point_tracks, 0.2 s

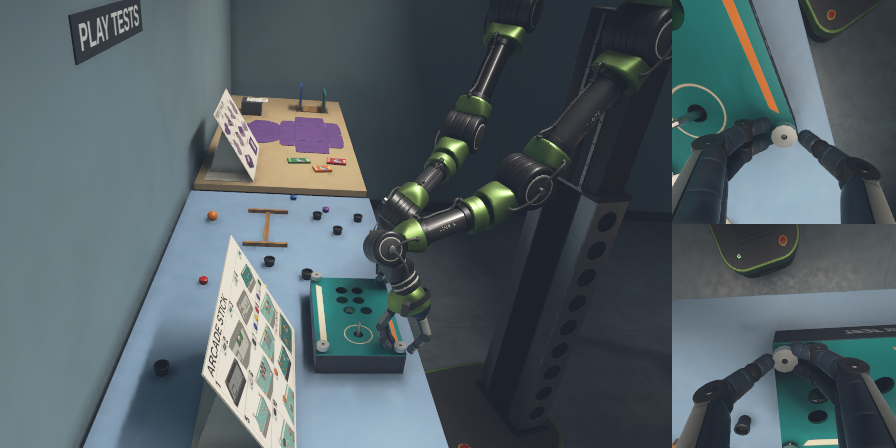R 120 137 1374, -9 89 46, 12 46 -88, 18, tips 0 -18 145, 12 16 146, -12 16 146. L 143 264 1133, -10 89 45, 93 24 -27, 30, tips 0 24 145, 12 -22 147, -12 -23 147. Base. Camera 820, 8 -88 -46
0: (385.9, 235.1, 1.319)
1: (378.3, 270.5, 1.390)
2: (381.1, 278.3, 1.357)
3: (0.000, -0.018, 0.145)
4: (0.012, 0.016, 0.146)
5: (-0.012, 0.016, 0.146)
10: (408.6, 298.1, 1.079)
11: (410.5, 346.3, 1.126)
12: (388.9, 339.4, 1.140)
13: (0.000, 0.024, 0.145)
14: (0.012, -0.022, 0.147)
15: (-0.012, -0.023, 0.147)
base: (0.000, 0.000, 0.000)

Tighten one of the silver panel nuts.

0: (385.7, 234.9, 1.318)
1: (381.8, 272.3, 1.382)
2: (378.1, 276.0, 1.364)
3: (0.000, -0.010, 0.142)
4: (0.012, 0.010, 0.144)
5: (-0.012, 0.010, 0.144)
10: (408.5, 298.2, 1.078)
11: (410.4, 341.1, 1.141)
12: (389.8, 343.9, 1.126)
14: (0.012, -0.023, 0.147)
15: (-0.012, -0.022, 0.146)
